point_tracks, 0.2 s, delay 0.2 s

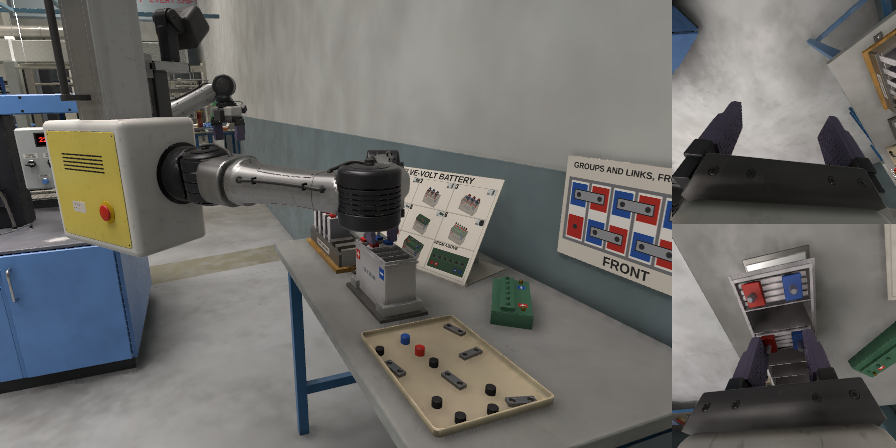R 110 30 1050, 2 95 33, 95 -12 30, 45. L -378 -308 1536, 3 96 27, 84 12 -52, 94. Base. Camera 477, -3 -96 -27
0: (381.2, 187.0, 1.011)
1: (367.9, 236.9, 1.040)
2: (392.4, 233.5, 1.060)
10: (225.0, 100.8, 1.503)
11: (240.0, 136.3, 1.506)
12: (217.0, 135.6, 1.566)
base: (0.000, 0.000, 0.000)

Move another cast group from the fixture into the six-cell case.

0: (381.6, 189.2, 1.012)
1: (370.0, 238.7, 1.043)
2: (391.1, 235.8, 1.059)
10: (225.2, 100.7, 1.503)
11: (240.1, 136.2, 1.506)
12: (217.2, 135.6, 1.566)
